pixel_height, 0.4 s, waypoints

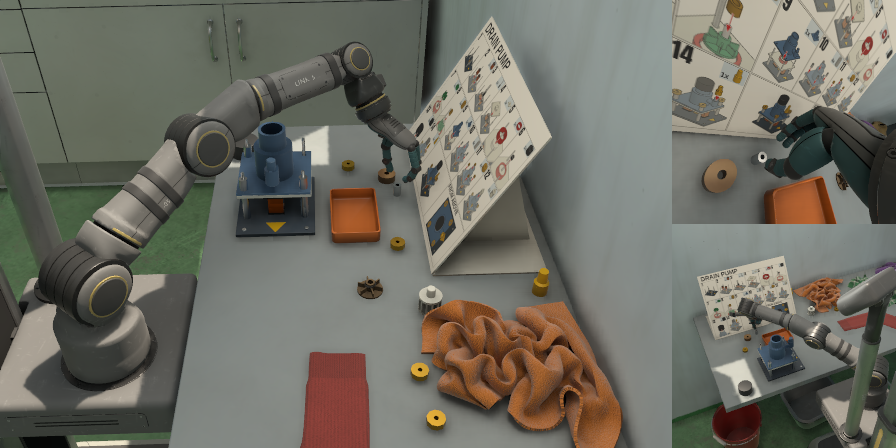R 108 752 1071, 0 100 0, 79 0 -62, 28, tips 12 19 104, 17 60 106, 4 59 105. Base. Camera 809, -1 63 77, 100 1 0

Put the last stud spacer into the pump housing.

R396181029500500500495t500503500i500495499m500497500
